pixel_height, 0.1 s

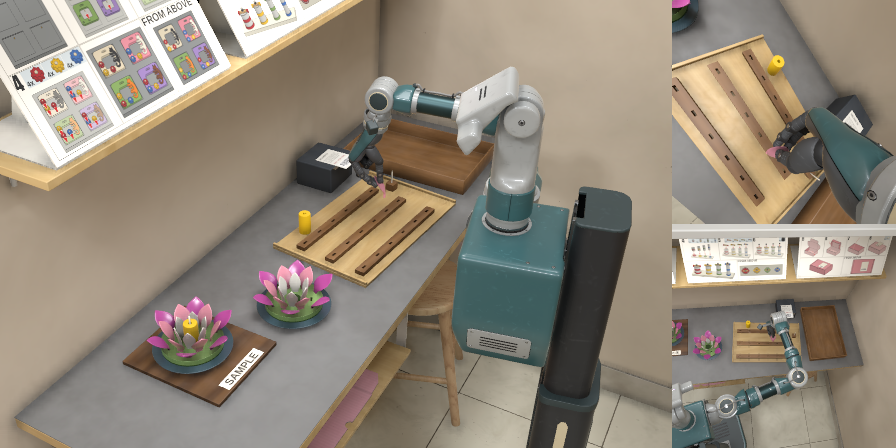R 99 999 1680, 45 89 -9, -87 46 20, 0, tips 14 41 124, 24 53 125, 5 54 124, -10 42 56, -22 42 51. Base. Camera 1125, 0 56 83, 100 0 0

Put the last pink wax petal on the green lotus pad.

R374183126501480499500t502516493i498492496m500493497r500500500l500500500 B500500500
